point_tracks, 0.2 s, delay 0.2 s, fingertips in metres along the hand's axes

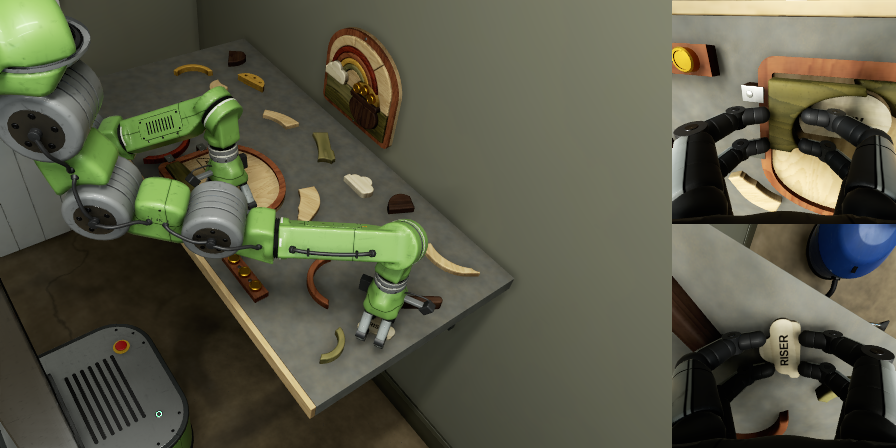R 82 206 1182, -11 69 72, -39 63 -67, 30, tips 19 -24 131, 18 22 130, -18 22 131, -18 -18 131. L -230 -25 1321, 0 78 63, -63 -49 60, 29, tips 18 24 130, 18 -21 130, -18 -22 130, -18 23 131. Base. Camera 984, 10 -69 -72
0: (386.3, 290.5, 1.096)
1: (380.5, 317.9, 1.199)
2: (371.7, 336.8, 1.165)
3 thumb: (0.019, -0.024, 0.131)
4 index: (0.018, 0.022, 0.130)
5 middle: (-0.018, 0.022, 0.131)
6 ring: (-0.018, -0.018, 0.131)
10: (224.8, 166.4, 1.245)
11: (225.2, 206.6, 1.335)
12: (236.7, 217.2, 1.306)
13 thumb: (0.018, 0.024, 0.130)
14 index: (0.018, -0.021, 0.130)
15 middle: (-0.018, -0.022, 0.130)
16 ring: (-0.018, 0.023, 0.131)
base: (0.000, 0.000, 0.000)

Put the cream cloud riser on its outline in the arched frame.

0: (386.2, 290.8, 1.096)
1: (379.1, 321.0, 1.194)
2: (373.0, 334.1, 1.171)
3 thumb: (0.019, -0.018, 0.128)
4 index: (0.018, 0.012, 0.126)
5 middle: (-0.018, 0.014, 0.128)
6 ring: (-0.018, -0.010, 0.127)
10: (224.7, 168.8, 1.250)
11: (226.8, 210.3, 1.335)
12: (234.8, 217.6, 1.315)
13 thumb: (0.018, 0.020, 0.128)
14 index: (0.018, -0.012, 0.126)
15 middle: (-0.018, -0.012, 0.125)
16 ring: (-0.018, 0.012, 0.126)
